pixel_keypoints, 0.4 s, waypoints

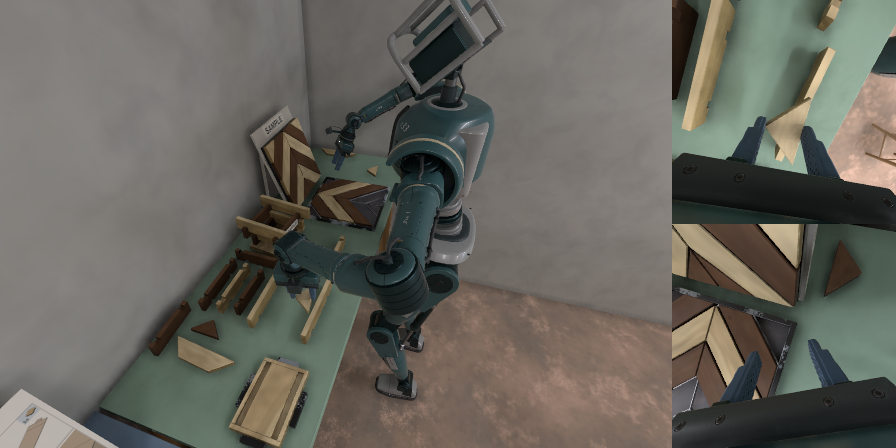R 0 -271 1500, -36 80 48, -20 -57 80, 60. L -90 192 904, 6 67 74, 99 6 -14, 45. Base. Camera 837, -2 -77 -64

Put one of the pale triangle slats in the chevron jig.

R516356566504393573505381570 L453504618468541612450543602 B500500500
